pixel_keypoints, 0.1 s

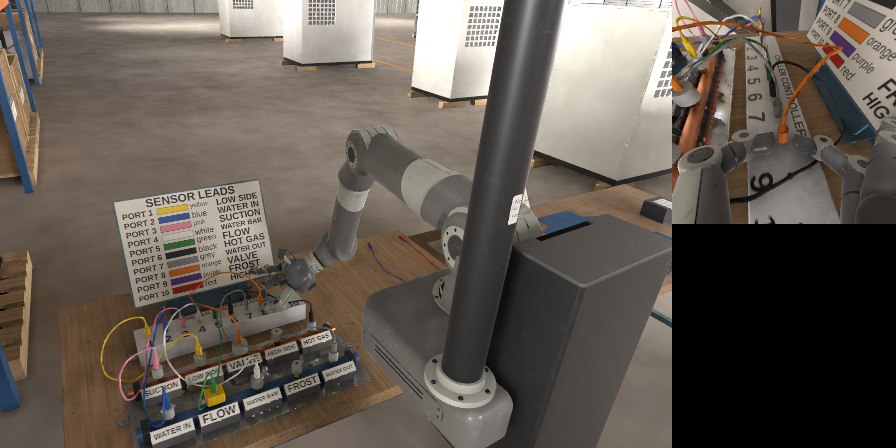R -214 222 1380, -80 59 6, -25 -43 87, 18, tips 0 -22 158, 30 123 159, 0 19 160, -30 122 159. Base. Camera 898, 3 -89 -45

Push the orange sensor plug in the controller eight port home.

R457576499425617501423608496t500500501i500502499m500500500r500502498
